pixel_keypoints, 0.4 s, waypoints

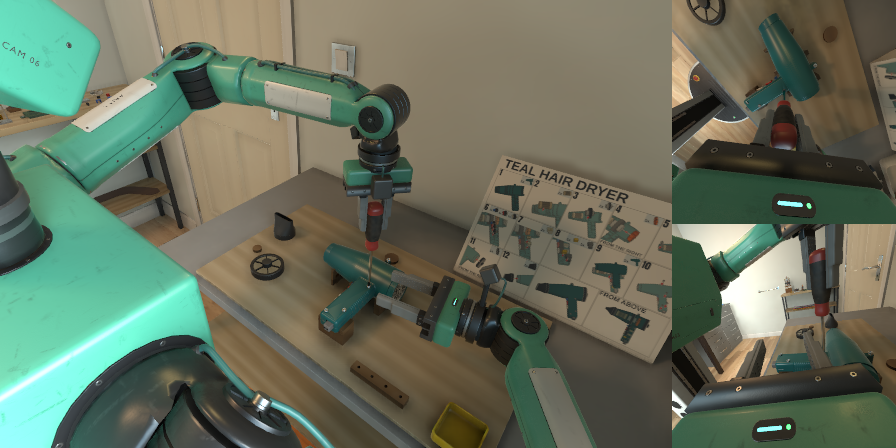R 96 112 661, -87 -30 39, 49 -49 72, 56. L 69 -3 706, -1 82 58, 99 -7 12, 29. Base. Camera 651, 2 -81 -58

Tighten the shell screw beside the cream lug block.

R622635501545616500562575500 L543411501542501489533495513 B500500500
